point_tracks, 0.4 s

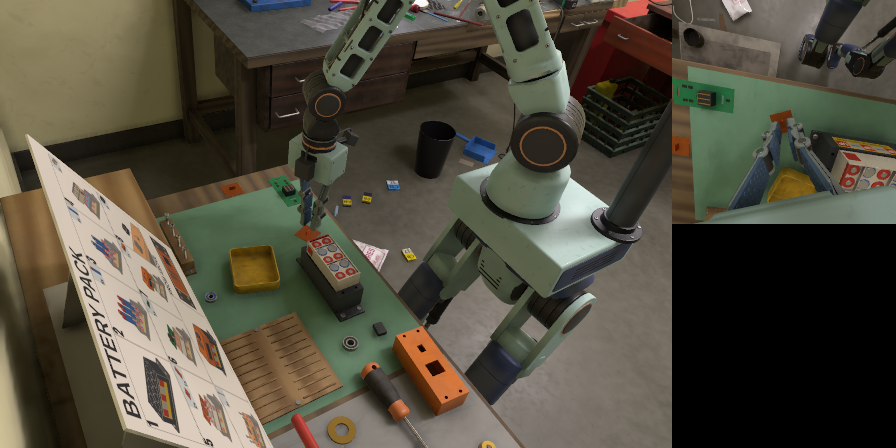R -51 -13 1126, -11 74 66, 83 44 -35, 13. Base. Camera 795, 11 -74 -67
0: (315.1, 169.7, 1.046)
1: (303.6, 213.3, 1.132)
2: (316.7, 220.3, 1.120)
base: (0.000, 0.000, 0.000)

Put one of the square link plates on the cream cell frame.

0: (313.9, 173.1, 1.052)
1: (302.4, 216.2, 1.137)
2: (315.3, 223.2, 1.126)
